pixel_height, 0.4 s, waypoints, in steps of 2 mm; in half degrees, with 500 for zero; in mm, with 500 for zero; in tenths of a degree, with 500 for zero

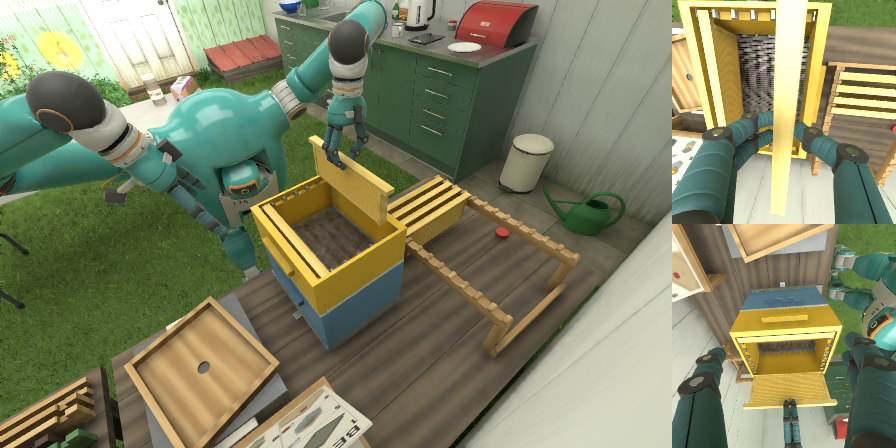R -267 343 412, 30 93 21, -57 0 82, 126, tips 0 -75 146, 12 74 146, -12 74 147. L -8 382 597, -8 99 -8, 81 11 58, 16, tips 0 17 144, 12 -16 146, -12 -16 146. Base. Camera 1528, -6 70 71, 100 8 0

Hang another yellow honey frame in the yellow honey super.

R205206593t500500500i500500501m500499500 L345186534500500500485t500471484i500525488m500524490 B500500500
